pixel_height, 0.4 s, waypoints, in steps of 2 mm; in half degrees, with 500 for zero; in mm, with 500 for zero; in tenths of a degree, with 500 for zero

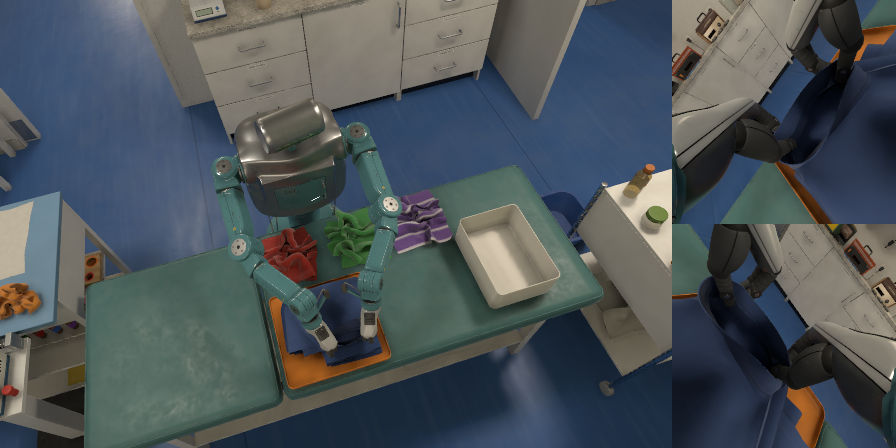R -126 1480 481, -4 100 6, 55 7 -83, 0, tips 20 44 122, 16 59 125, 4 53 123. L 3 1480 520, 0 100 7, 1 -7 100, 0, tips 21 -48 122, 20 -59 127, 4 -46 121. Base. Camera 2253, -6 84 54, 100 7 0

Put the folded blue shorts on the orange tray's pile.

R328347382502500501500t499524487i504478491m500495497 L367334382503500500500t498477487i499526488m500501499 B500500500
